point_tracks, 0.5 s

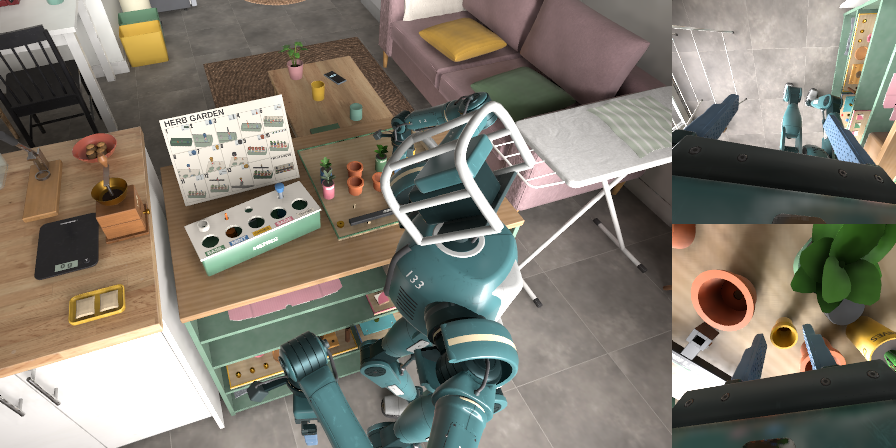R 222 -191 1666, 2 67 74, 19 -73 66, 48. L -47 343 873, 2 67 75, -7 -74 66, 110. Base. Camera 1174, -2 -67 -75
0: (399.8, 142.8, 1.577)
1: (396.0, 175.8, 1.644)
2: (397.9, 163.5, 1.688)
10: (305.8, 378.9, 0.784)
11: (308.9, 372.3, 0.917)
12: (310.9, 442.0, 0.830)
base: (0.000, 0.000, 0.000)

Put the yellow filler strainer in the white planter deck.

0: (399.6, 143.6, 1.580)
1: (396.4, 172.8, 1.660)
2: (397.2, 167.7, 1.678)
10: (305.9, 378.9, 0.784)
11: (308.9, 372.3, 0.917)
12: (311.0, 442.1, 0.830)
